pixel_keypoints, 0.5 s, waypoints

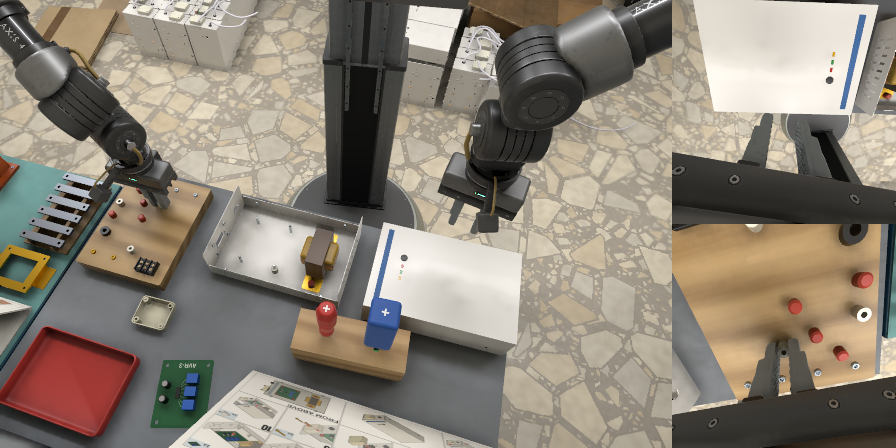R -361 -47 897, 0 51 86, -96 -25 14, 12. L 207 -5 701, 0 50 86, -89 -39 22, 26. Base. Camera 794, 0 -51 -86

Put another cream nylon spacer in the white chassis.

R300386442329448450319445448 L650427499 B500500500
